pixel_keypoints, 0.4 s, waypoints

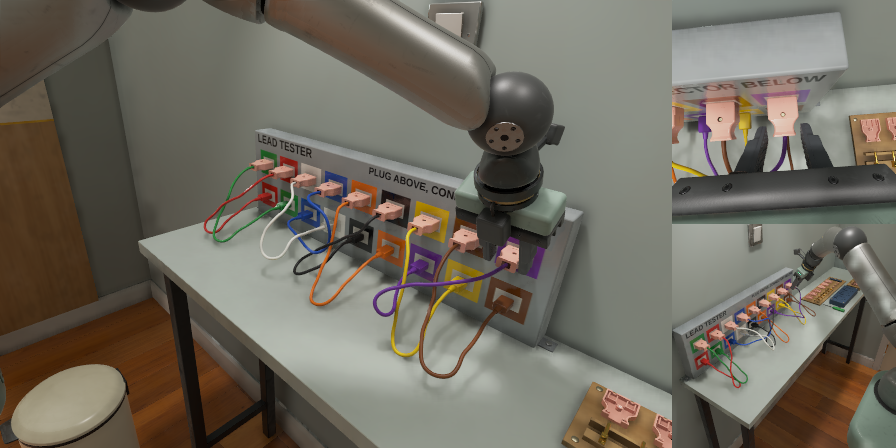R 230 44 533, 29 67 68, 71 32 -62, 38. Camera 403, 4 -91 -41

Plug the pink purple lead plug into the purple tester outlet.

R669366371
